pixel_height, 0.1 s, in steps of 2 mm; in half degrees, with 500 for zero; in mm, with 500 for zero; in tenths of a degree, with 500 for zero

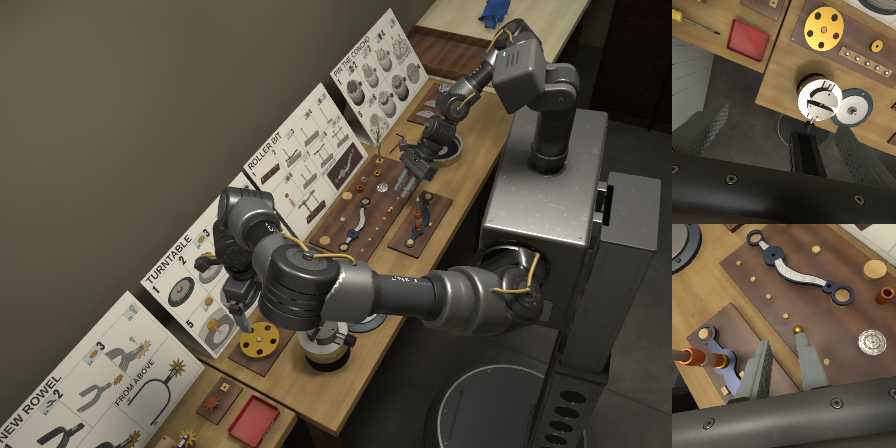R 45 1312 1260, -55 77 -33, -51 0 86, 26. L -283 1031 700, 0 100 0, 36 0 93, 110. Base. Camera 2261, -9 75 66, 99 12 0

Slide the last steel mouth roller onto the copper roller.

R390184470501520500500 L258302615
